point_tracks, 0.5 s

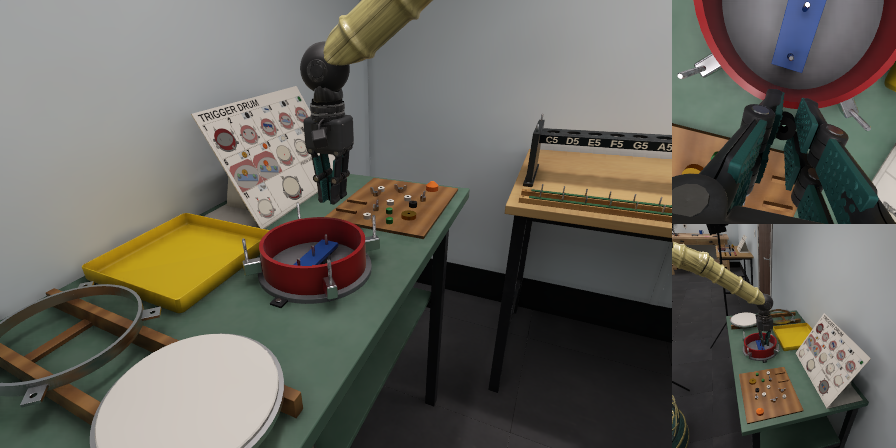R -7 -66 816, 5 90 44, -88 -17 45, 14. Base. Camera 417, -6 -90 -44
0: (327.9, 130.3, 0.763)
1: (338.8, 191.1, 0.809)
2: (324.2, 188.9, 0.824)
base: (0.000, 0.000, 0.000)

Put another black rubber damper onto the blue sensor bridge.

0: (294.7, 153.9, 0.672)
1: (305.8, 220.5, 0.720)
2: (296.1, 218.6, 0.729)
